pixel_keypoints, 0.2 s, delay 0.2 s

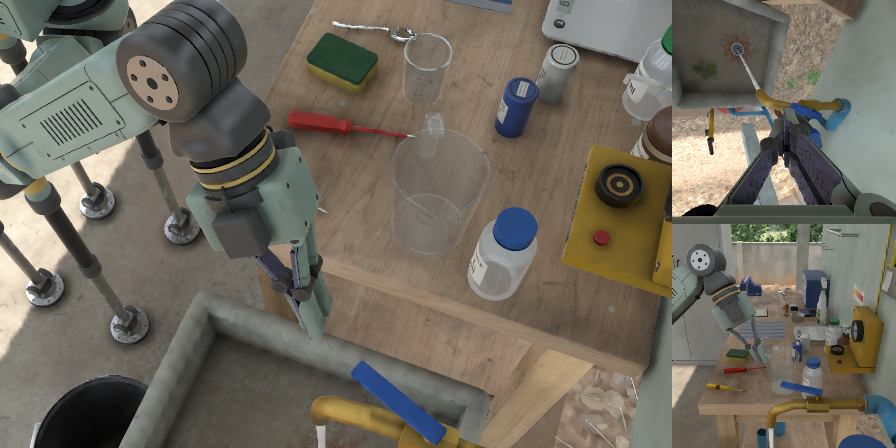R -22 74 648, 34 77 53, 91 -13 -39, 0. Camera 907, 0 -47 -88

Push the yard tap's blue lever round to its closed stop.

R413493479456660479481658474
